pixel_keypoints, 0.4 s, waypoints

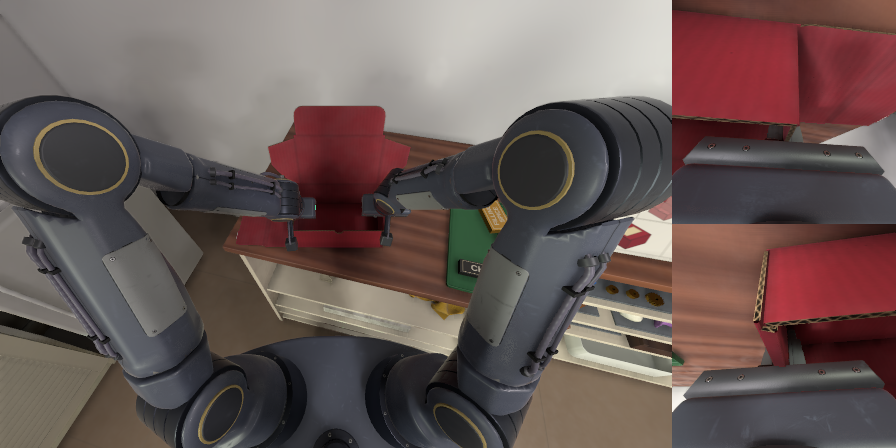R 120 -30 734, 1 15 99, -100 -1 1, 10. L -105 -32 737, 0 6 100, -100 0 0, 3. Base. Head 0 55. Camera 1406, 0 -57 -82

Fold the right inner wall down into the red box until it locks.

R549476521549486518533486518 L454474502456482501467482501 B500500500
